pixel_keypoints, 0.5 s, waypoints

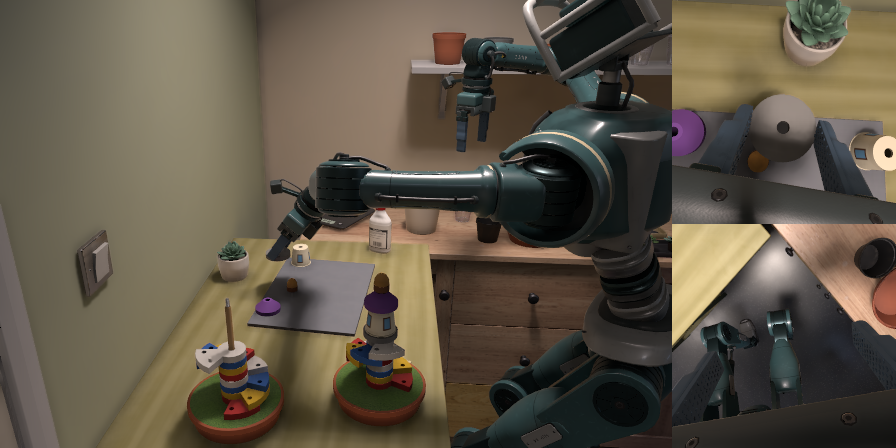R 330 -200 1409, 1 93 38, 59 -31 74, 110. L -128 55 1308, -54 69 49, 33 -37 87, 53. Base. Camera 649, -1 -93 -38

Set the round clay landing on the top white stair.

R638301500 L456464356420532330425552327
